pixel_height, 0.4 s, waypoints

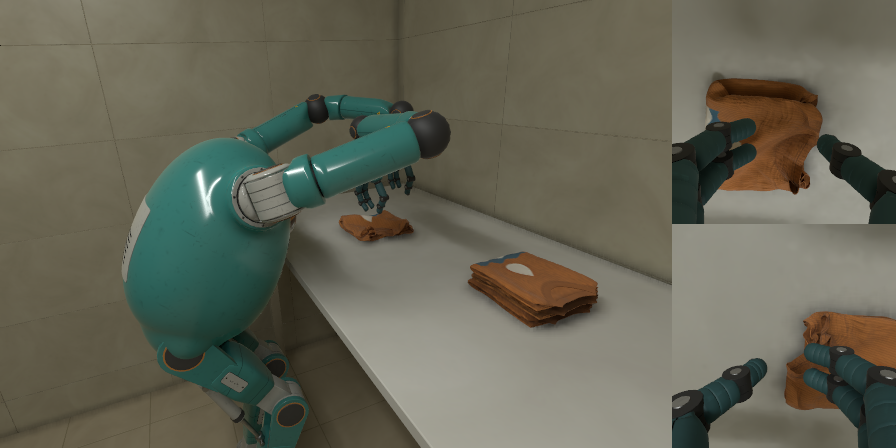R 95 359 1110, 12 99 12, -60 -2 80, 29, tips 0 -22 144, 12 24 146, -12 23 146. L 195 336 1239, 2 100 10, 40 8 -91, 50, tips 0 36 146, 12 -31 147, -12 -30 147. Base. Camera 490, -2 34 94, 100 5 0

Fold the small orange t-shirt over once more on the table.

R368208116505514499508t500495501i500502500m500503501 L402199118503500502485t500495500i500501500m500501500 B500500500
